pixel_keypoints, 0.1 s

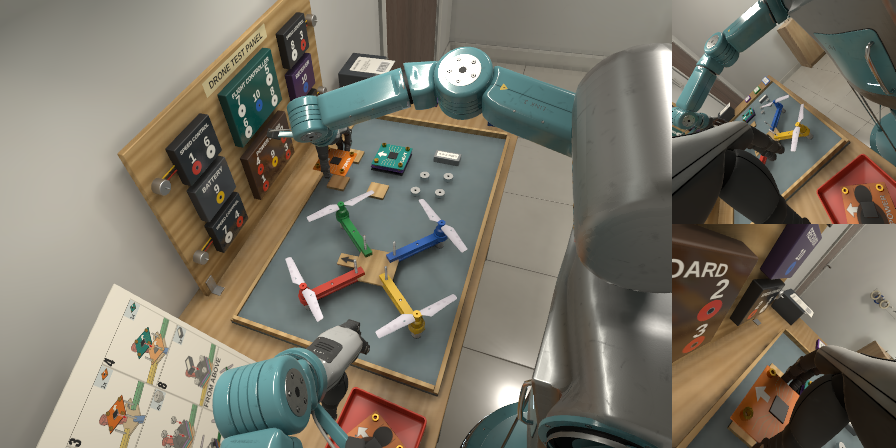R -2 -148 1049, 12 64 76, 39 -74 56, 76, tips 15 1 124, 21 92 125, 4 93 125. L 12 212 608, 11 65 75, -40 72 -57, 96, tips 15 12 123, 21 -104 125, 4 -106 125. Base. Camera 778, -11 -65 -75

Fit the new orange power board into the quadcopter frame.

R492333466492417472506381466t500508501i500496501m500497500 L498674500t500500500i500499500m500501500
